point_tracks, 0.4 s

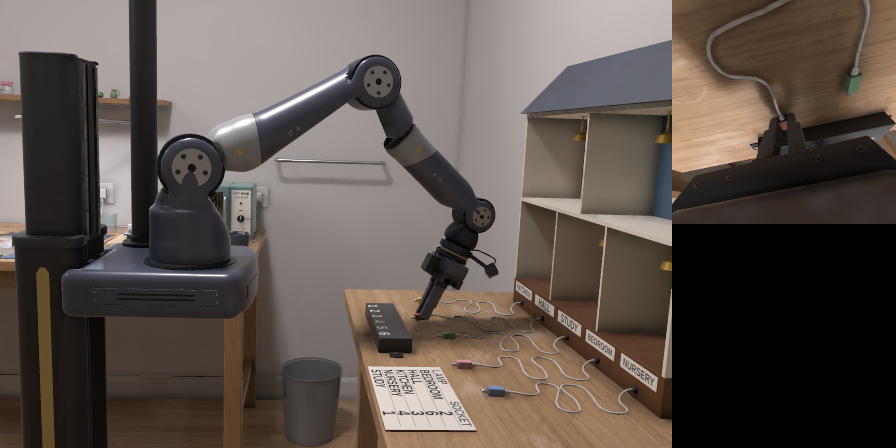R 180 179 1262, -44 90 5, 16 13 -98, 12. Base. Camera 1158, 3 -99 -14
0: (449.5, 258.2, 1.256)
1: (420.9, 308.5, 1.278)
2: (425.5, 312.7, 1.247)
base: (0.000, 0.000, 0.000)

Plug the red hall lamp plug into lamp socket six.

0: (430.1, 234.0, 1.230)
1: (418.6, 291.5, 1.250)
2: (421.3, 293.7, 1.231)
